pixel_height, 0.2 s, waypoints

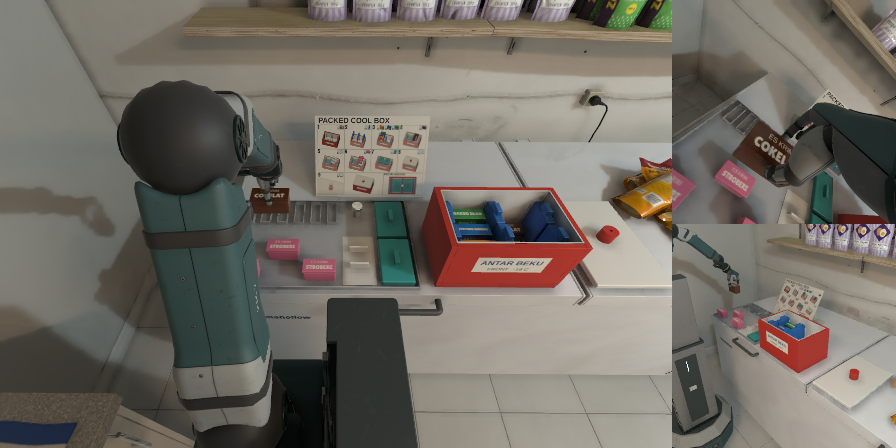R -175 584 634, -5 100 -1, 0 1 100, 27, tips 15 18 124, 16 75 126, 6 45 62. Base. Head -90 48. Camera 865, 0 74 67, 100 0 0

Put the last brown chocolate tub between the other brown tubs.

R270192283500500500485t502522495i502478495m500500500 B482500500
